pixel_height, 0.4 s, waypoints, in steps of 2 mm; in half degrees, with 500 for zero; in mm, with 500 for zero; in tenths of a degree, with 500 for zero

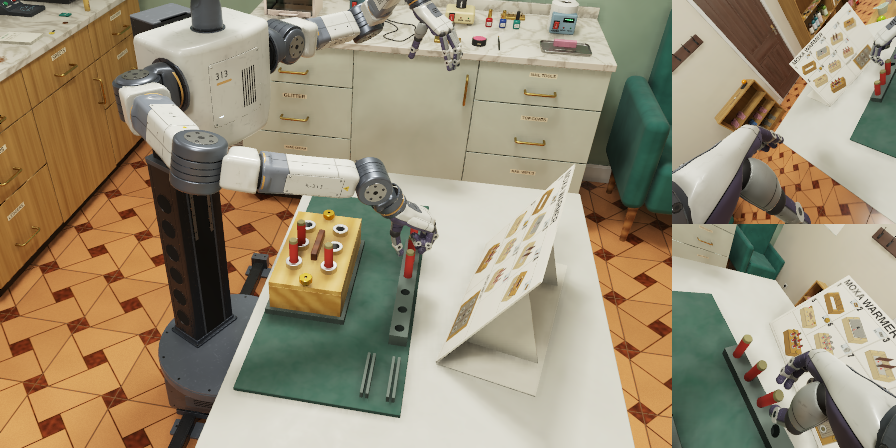R 172 839 1089, 0 100 0, 95 0 32, 29, tips 15 25 124, 24 69 125, 7 69 125, -10 40 66, -21 39 60. L 254 617 1590, 0 100 0, -78 0 62, 96, tips 15 12 123, 21 -106 124, 4 -106 125, -13 -107 122, -28 -104 102. Base. Camera 1810, 1 58 81, 100 -2 0

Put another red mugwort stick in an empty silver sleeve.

R409252479500499500501t500500500i500501500r500500500l501500500 L430059596 B500500500
